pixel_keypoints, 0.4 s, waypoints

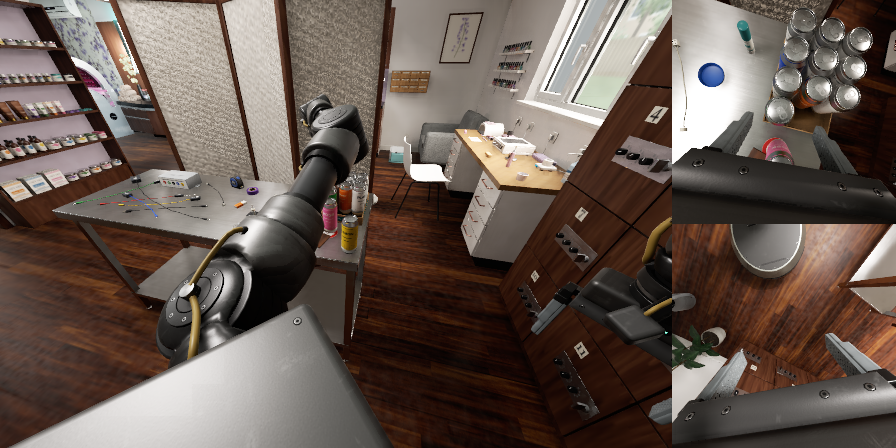R 340 182 295, 0 82 58, -52 -49 70, 110. L -24 -182 894, 8 50 87, 98 12 -15, 83. Camera 572, 0 -82 -58

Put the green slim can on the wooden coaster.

R835623498 L490397535506431531482428532
